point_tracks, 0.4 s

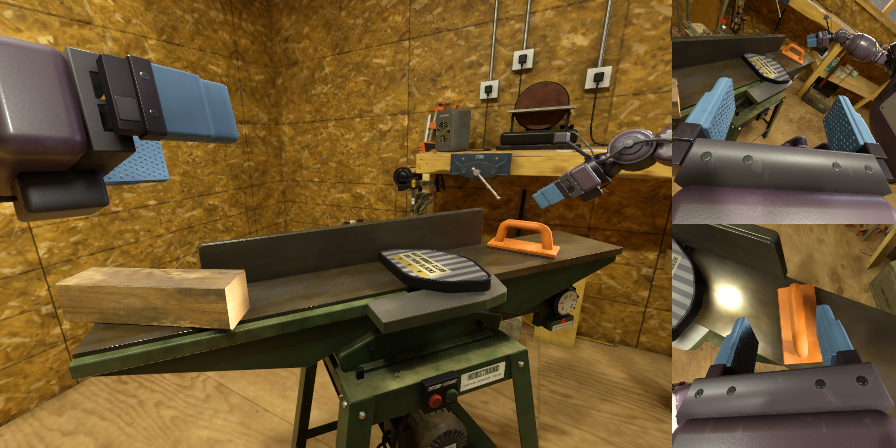R 491 -62 729, -58 48 65, 65 -21 73, 62. L -121 -64 235, 58 -16 80, 78 -17 -60, 94. Camera 290, -4 -96 -26
0: (602.2, 165.8, 0.651)
1: (540.8, 199.2, 0.699)
2: (546.3, 194.1, 0.759)
10: (-89.4, 122.5, 0.139)
11: (217.1, 109.3, 0.201)
12: (144.9, 160.4, 0.269)

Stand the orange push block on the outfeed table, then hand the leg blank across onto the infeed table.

0: (601.2, 166.5, 0.655)
1: (540.9, 200.7, 0.704)
2: (546.3, 194.9, 0.764)
10: (-89.3, 123.4, 0.139)
11: (217.0, 109.8, 0.201)
12: (144.9, 160.8, 0.269)
